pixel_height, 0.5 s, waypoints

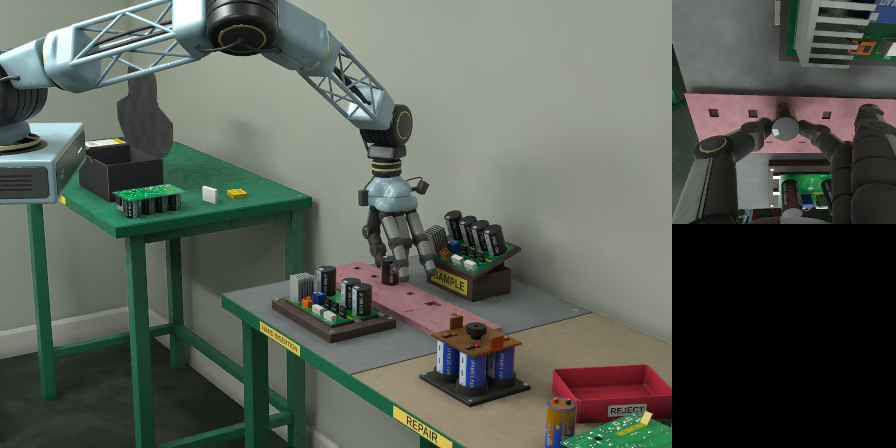R 106 686 2145, 3 100 -4, 53 -5 -85, 29, tips 0 -26 175, 30 104 173, 0 26 178, -30 96 176. Base. Camera 748, 0 27 96, 100 0 0

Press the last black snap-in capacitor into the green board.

R385257064496499497485t500525489i500504497m500457478r500498500 B500500500
